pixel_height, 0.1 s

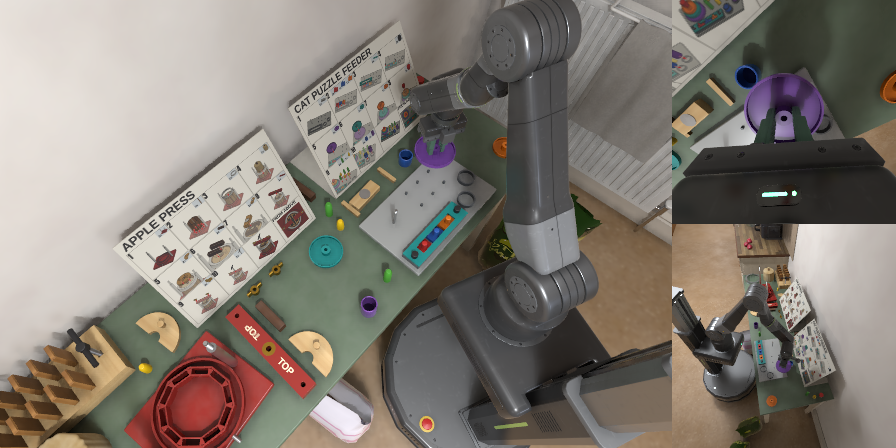R 243 967 720, 0 100 0, 96 0 29, 23. Base. Camera 1068, -3 89 45, 100 3 0

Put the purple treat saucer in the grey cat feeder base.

R426159109499500501478
